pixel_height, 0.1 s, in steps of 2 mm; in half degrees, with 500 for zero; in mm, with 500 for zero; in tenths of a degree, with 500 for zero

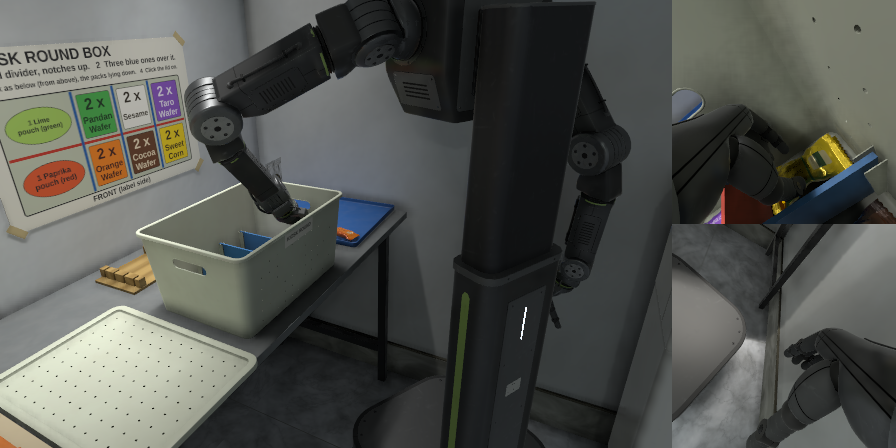R 523 745 1007, 11 98 -18, -51 21 83, 81, tips 13 -10 103, 18 89 104, 3 90 105, -11 90 102, -24 88 86. L -90 541 1079, 9 99 -5, -48 0 -88, 17, tips 12 -19 104, 13 -60 105, 5 -36 62, -8 -34 55, -18 -33 50. Base. Camera 1317, -1 41 91, 100 3 0

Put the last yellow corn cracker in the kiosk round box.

R540318286500500500500t500500500i500500500m500500500r500500500l500500500 L307232406500500500497t500498500i500502500m500500498r500499498l501500498 B500500500
